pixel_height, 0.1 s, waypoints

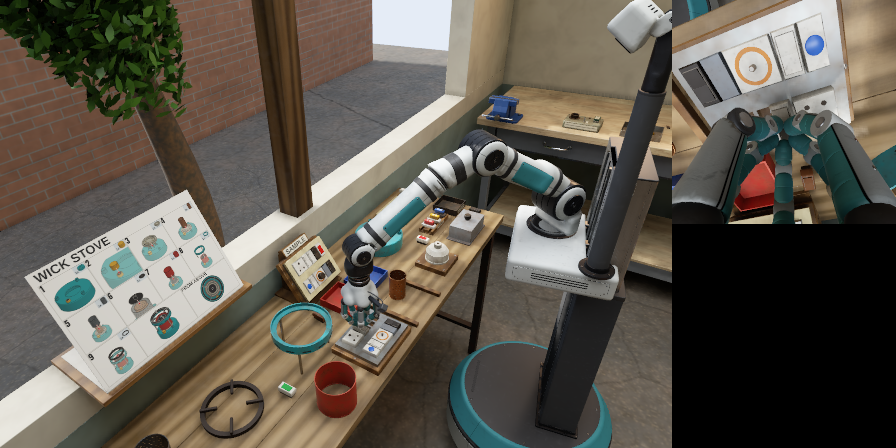R 20 979 991, 0 100 -1, -95 0 30, 12, tips 0 -15 146, 13 -4 145, 8 11 145, -8 11 145, -13 -4 145. Base. Camera 1056, -3 54 84, 100 5 0

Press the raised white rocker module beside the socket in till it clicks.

R359320076500500500498t500500501i501500501m500501501r500501501l499500501 B500500500
